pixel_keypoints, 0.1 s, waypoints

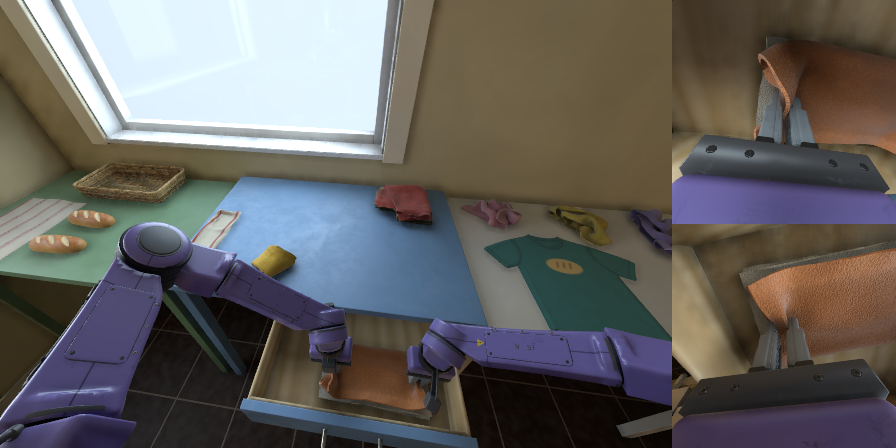R 203 388 629, -7 74 67, -99 -15 6, 13. L -3 368 652, 7 75 65, 99 4 -15, 11. Base. Head 9 41. Camera 1451, 0 -75 -66

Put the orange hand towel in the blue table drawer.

R594701500584730500573726499 L494678500503710501494707499 B500500500 E498500
